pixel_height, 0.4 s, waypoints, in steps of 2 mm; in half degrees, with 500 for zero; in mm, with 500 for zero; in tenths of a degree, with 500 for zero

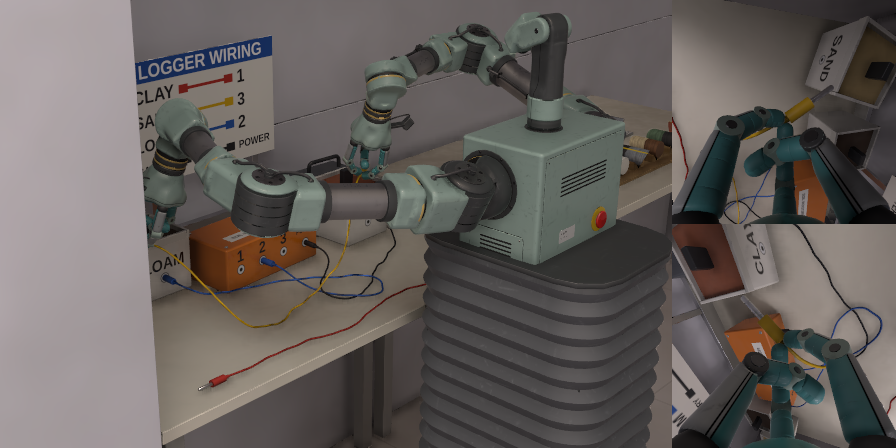R 53 751 2203, -20 93 32, -1 33 -95, 13, tips 0 28 100, 10 2 145, -6 -2 142. L -348 752 1824, -34 94 6, -92 -34 16, 15, tips 0 -28 103, 8 -3 143, -9 -3 143. Base. Camera 1821, 0 37 93, 100 0 0

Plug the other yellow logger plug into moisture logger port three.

R360171535500500500487t500500500i493500497m507499496 L145238535500500500485t500500500i491501496m509501496 B501589499
